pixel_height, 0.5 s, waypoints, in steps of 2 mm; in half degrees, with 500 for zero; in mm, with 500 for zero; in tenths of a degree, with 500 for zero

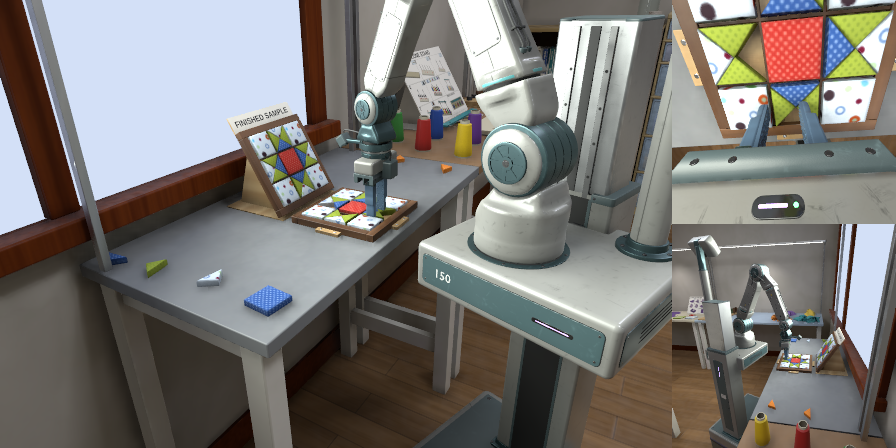R 72 423 1012, -1 100 0, 54 1 84, 35. Base. Camera 1300, -2 41 91, 100 4 0

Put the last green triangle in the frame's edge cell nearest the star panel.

R340200454500465500504 B500500500
